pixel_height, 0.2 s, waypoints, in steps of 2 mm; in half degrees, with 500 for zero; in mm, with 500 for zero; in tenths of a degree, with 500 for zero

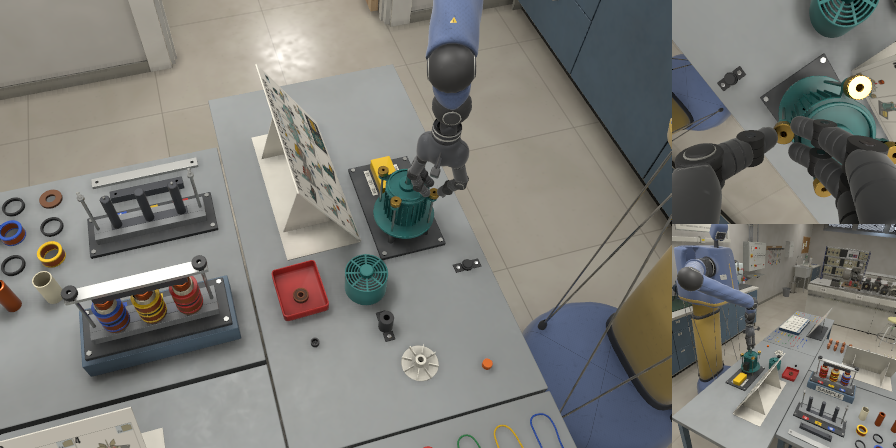R 226 1156 876, 1 100 0, -93 0 37, 12, tips 0 -18 177, 15 16 178, -15 16 178. Base. Camera 1357, 0 83 56, 100 0 0

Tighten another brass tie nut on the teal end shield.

R434186101500501500492t500503500i500494500m500496500 B500500500
